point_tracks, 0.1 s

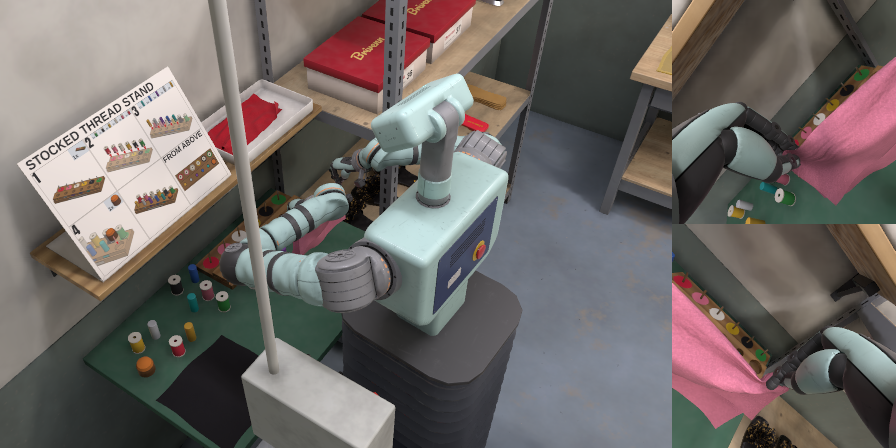R 9 -114 1935, -11 63 77, -80 -51 31, 0, tips 8 46 101, 17 33 102, 3 54 106. L -99 0 1823, -10 63 77, 79 52 -32, 0, tips 13 -35 103, 20 -43 105, 4 -41 104. Base. Camera 1544, -2 -71 -71
0: (343.0, 152.5, 1.843)
1: (341.0, 184.5, 1.932)
2: (335.3, 181.0, 1.938)
3: (0.008, 0.046, 0.101)
4: (0.017, 0.033, 0.102)
5: (0.003, 0.054, 0.106)
10: (300.8, 192.9, 1.731)
11: (300.8, 224.8, 1.820)
12: (295.0, 220.9, 1.826)
13: (0.013, -0.035, 0.103)
14: (0.020, -0.043, 0.105)
15: (0.004, -0.041, 0.104)
base: (0.000, 0.000, 0.000)

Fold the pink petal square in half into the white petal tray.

0: (341.9, 148.4, 1.836)
1: (339.6, 180.6, 1.925)
2: (333.9, 177.0, 1.931)
3: (0.015, 0.060, 0.095)
4: (0.016, 0.025, 0.097)
5: (0.004, 0.043, 0.102)
10: (299.6, 188.7, 1.723)
11: (299.3, 220.8, 1.813)
12: (293.5, 216.9, 1.819)
13: (0.015, -0.051, 0.096)
14: (0.016, -0.029, 0.099)
15: (0.004, -0.037, 0.102)
